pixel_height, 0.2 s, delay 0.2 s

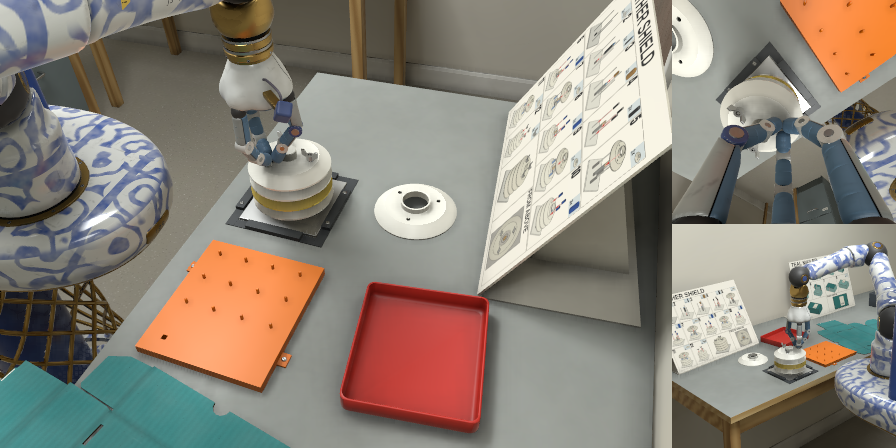R -123 503 672, 1 100 0, -100 1 4, 4, tips 0 -11 147, 8 2 145, -9 4 146. Base. Camera 614, -4 69 72, 100 6 0

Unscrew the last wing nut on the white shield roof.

R266149116500598500517t500492499i508506502m494504501 B500500500
